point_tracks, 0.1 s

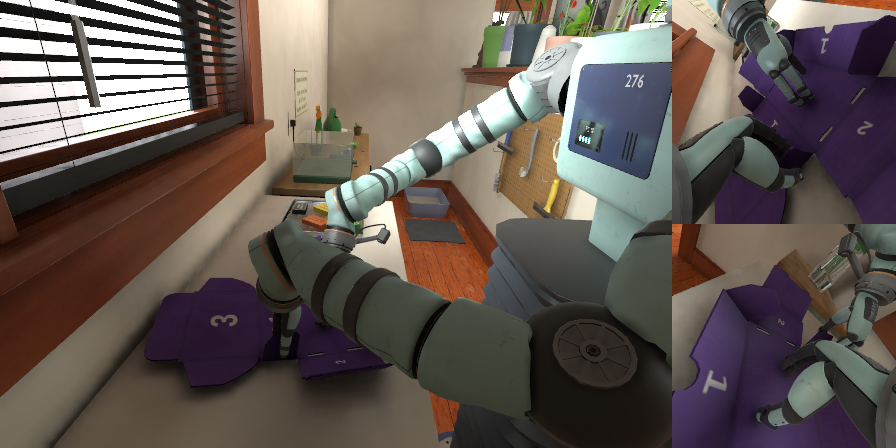R -5 161 660, -3 92 39, -34 36 -87, 55, tips 14 4 104, 18 72 105, 4 72 105. L -80 182 549, -11 96 26, 18 27 -94, 19, tips 13 -23 104, 18 -55 105, 3 -54 106. Base. Camera 424, 2 -92 -40
0: (333.9, 252.4, 0.613)
1: (339.1, 299.4, 0.693)
2: (324.7, 322.6, 0.627)
3: (0.014, 0.004, 0.104)
4: (0.018, 0.072, 0.105)
5: (0.004, 0.072, 0.105)
10: (288.3, 269.3, 0.518)
11: (283.1, 349.7, 0.530)
12: (281.9, 334.6, 0.567)
13: (0.013, -0.023, 0.104)
14: (0.018, -0.055, 0.105)
15: (0.003, -0.054, 0.106)
base: (0.000, 0.000, 0.000)

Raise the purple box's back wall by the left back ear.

0: (333.4, 259.2, 0.620)
1: (337.5, 306.9, 0.693)
2: (326.3, 326.0, 0.640)
3: (0.008, 0.016, 0.104)
4: (0.018, 0.072, 0.106)
5: (0.003, 0.074, 0.107)
10: (287.0, 270.0, 0.518)
11: (282.0, 348.8, 0.534)
12: (281.1, 336.6, 0.564)
13: (0.013, -0.026, 0.104)
14: (0.018, -0.050, 0.105)
15: (0.003, -0.048, 0.105)
